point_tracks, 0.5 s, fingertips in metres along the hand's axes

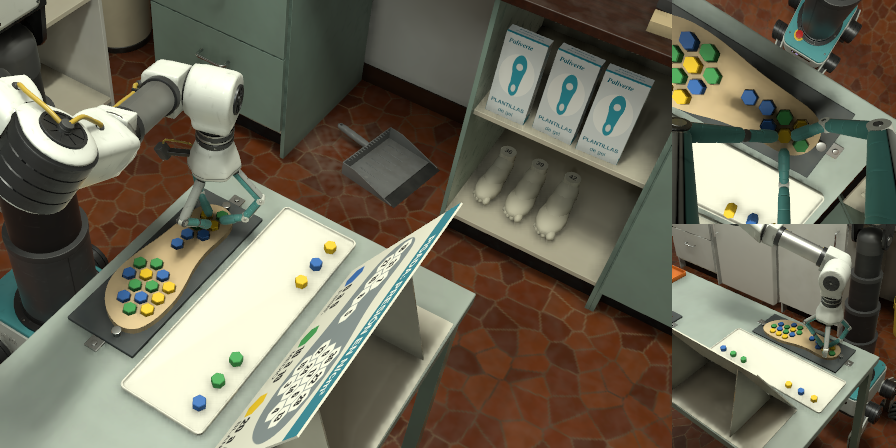R -212 11 1502, -11 70 70, 51 -57 65, 20, tips 0 -15 166, 15 8 167, -15 9 167. Camera 1143, 9 -67 -74
0: (213.0, 177.7, 1.418)
1: (204.8, 235.9, 1.489)
2: (218.9, 222.5, 1.515)
3 thumb: (0.000, -0.015, 0.166)
4 index: (0.015, 0.008, 0.167)
5 middle: (-0.015, 0.009, 0.167)

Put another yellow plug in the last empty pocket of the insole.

0: (186.4, 172.7, 1.325)
1: (173.7, 239.9, 1.388)
2: (199.6, 215.9, 1.432)
3 thumb: (0.000, -0.030, 0.167)
4 index: (0.027, 0.016, 0.167)
5 middle: (-0.026, 0.016, 0.168)
